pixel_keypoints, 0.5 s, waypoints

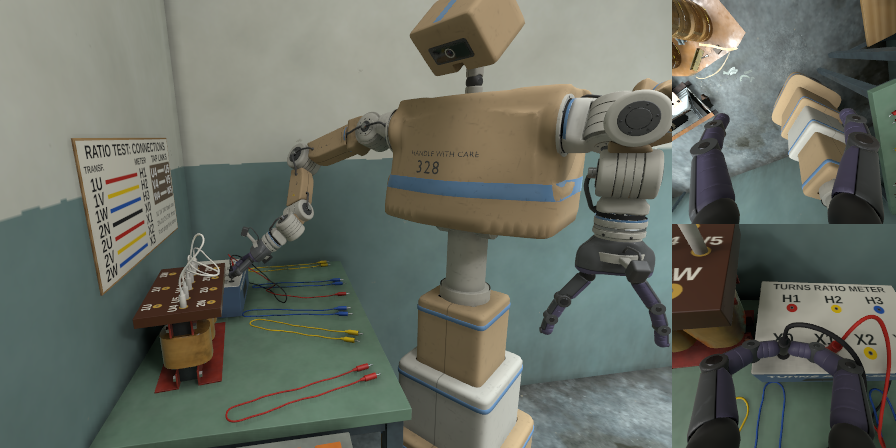R -323 153 1120, -79 61 7, -11 -24 96, 7, tips 0 -12 130, 0 11 131. L 399 161 550, 3 97 24, -96 -4 28, 126, tips 0 75 146, 0 -74 147. Base. Camera 531, -3 -97 -23

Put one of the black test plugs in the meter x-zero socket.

R425543502394581506395578498t500512492i500480487 L775545500 B500500500
